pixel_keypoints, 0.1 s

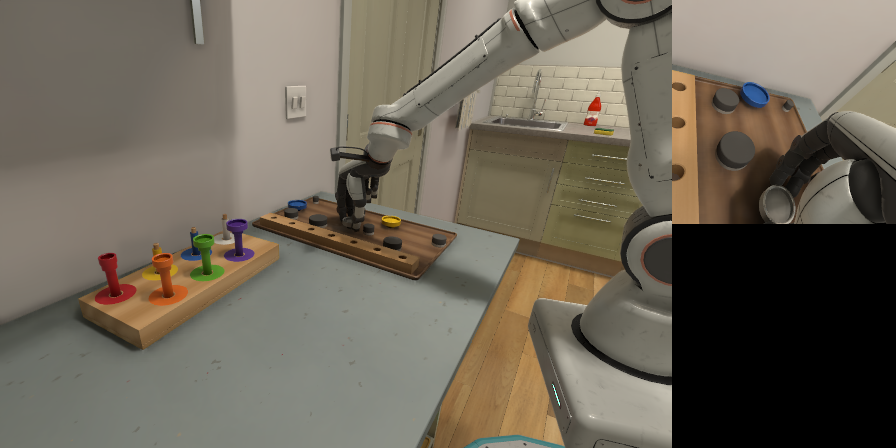R 40 -14 968, -5 91 42, -29 -41 86, 39, tips 21 35 177, 34 96 178, 9 96 178, -14 57 93, -30 56 84. Base. Camera 1248, 3 -92 -39

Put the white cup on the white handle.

R518424500517496507512486493t502511497i499498499m500497498r500500496l501501496 B500500500
